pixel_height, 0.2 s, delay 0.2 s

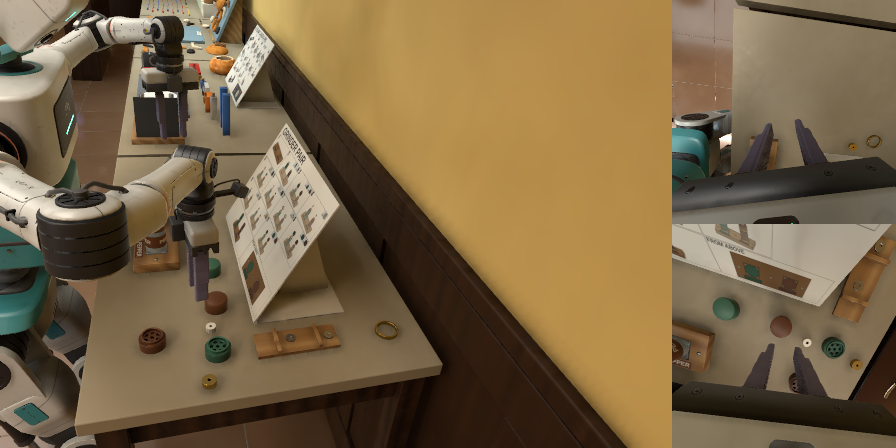R -198 619 756, -1 100 1, 46 1 -89, 36. L -377 509 1248, 0 100 0, 84 0 54, 41. Base. Camera 693, 6 51 86, 99 -11 0

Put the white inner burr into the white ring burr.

R210313043499500499500 L173132183500500500500 B500500500
